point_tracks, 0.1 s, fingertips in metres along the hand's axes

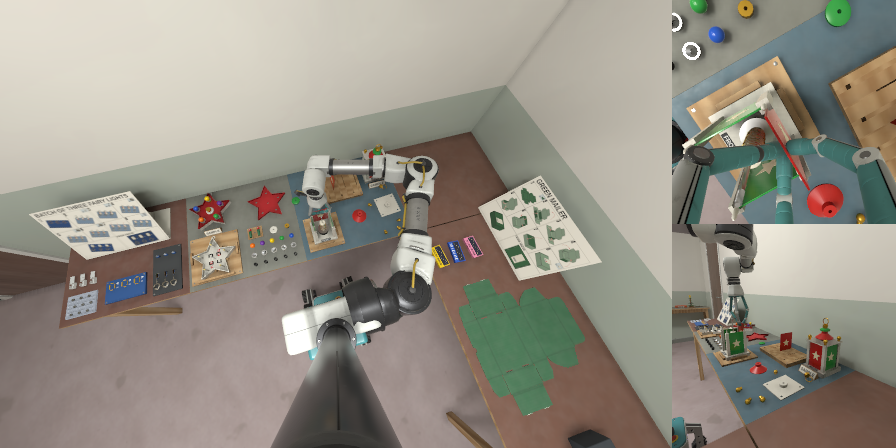R -78 -59 1067, 0 29 96, 69 -69 21, 0, tips 0 -4 199, 6 5 200, -4 3 199. Base. Camera 1156, 0 -36 -93
0: (316.7, 201.0, 0.952)
1: (317.1, 212.1, 1.065)
2: (320.0, 209.3, 1.069)
3 thumb: (0.000, -0.004, 0.199)
4 index: (0.006, 0.005, 0.200)
5 middle: (-0.004, 0.003, 0.199)
base: (0.000, 0.000, 0.000)

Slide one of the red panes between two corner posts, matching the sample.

0: (317.4, 204.2, 0.982)
1: (315.8, 216.5, 1.092)
2: (322.5, 210.0, 1.101)
3 thumb: (0.000, 0.016, 0.191)
4 index: (-0.019, -0.011, 0.187)
5 middle: (0.018, -0.011, 0.187)
